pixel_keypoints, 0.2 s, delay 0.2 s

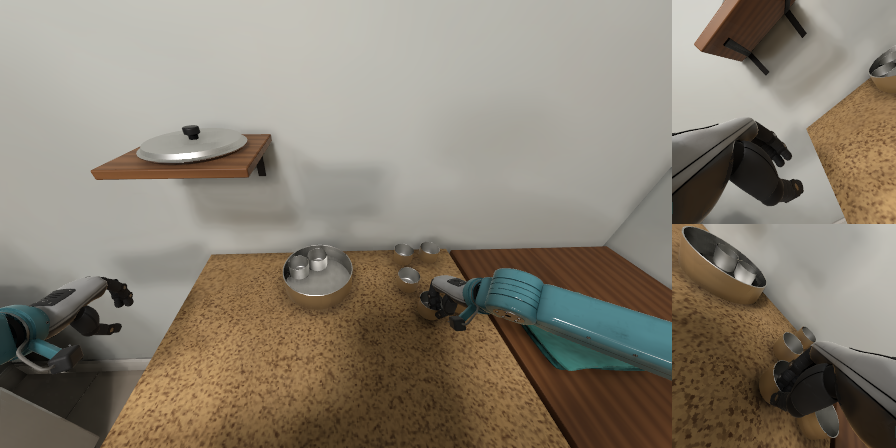R 246 211 572, -1 80 60, -21 -59 78, 0, tips 15 40 124, 21 54 125, 5 56 125. L -406 168 440, -5 60 79, 17 79 -59, 31, tips 15 -24 124, 21 -70 126, 4 -70 125. Base. Head -3 35. Camera 1324, 0 -81 -58

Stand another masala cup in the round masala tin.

R617561460605621460598607471t501512496i500493497m500496499 L228595500279651504287614496i500501500m500501500 E500500
